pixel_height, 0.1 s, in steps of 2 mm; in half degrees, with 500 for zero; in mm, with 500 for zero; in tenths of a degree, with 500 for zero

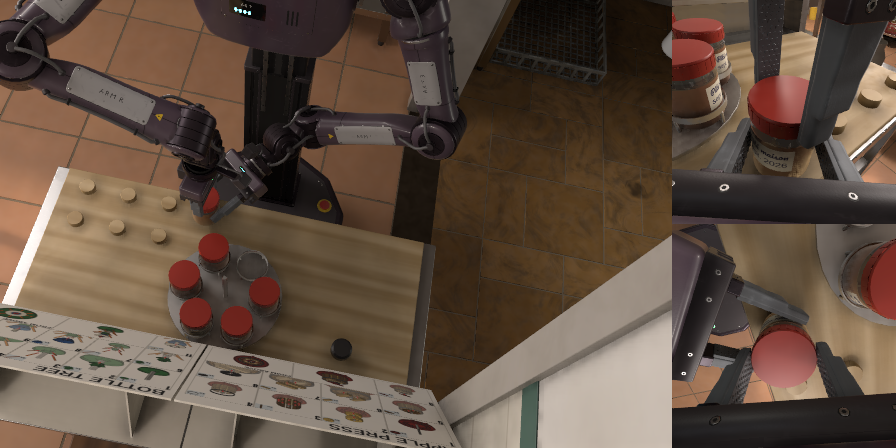R -108 1256 644, 1 100 0, -31 0 -95, 59. L -106 1298 647, -72 34 -60, -64 0 77, 57. Base. Camera 2227, 12 90 43, 99 -13 0

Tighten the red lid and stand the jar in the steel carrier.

R203196485500556500486 L206205464501500500487 B500500500
